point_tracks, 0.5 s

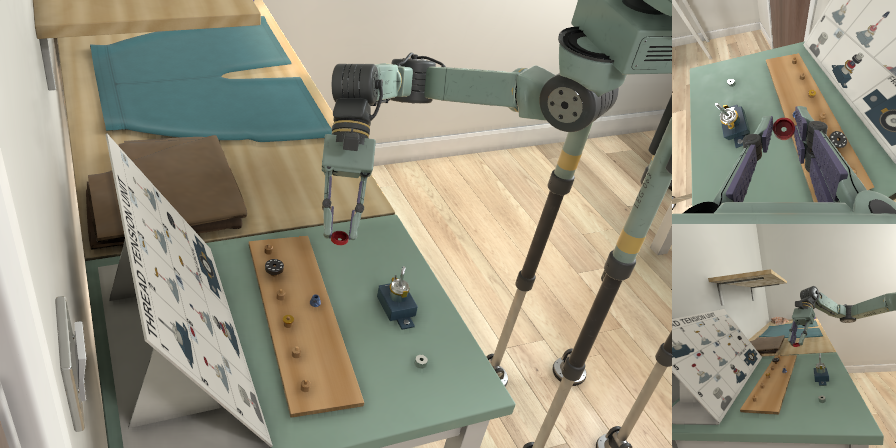R 8 5 1210, -10 98 -15, -99 -10 -2, 28. Camera 885, 9 -77 -63
0: (347.3, 155.1, 1.228)
1: (354.6, 227.7, 1.211)
2: (325.5, 224.6, 1.210)

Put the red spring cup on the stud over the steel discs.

0: (409.0, 172.1, 1.192)
1: (415.6, 246.8, 1.174)
2: (390.4, 244.3, 1.174)
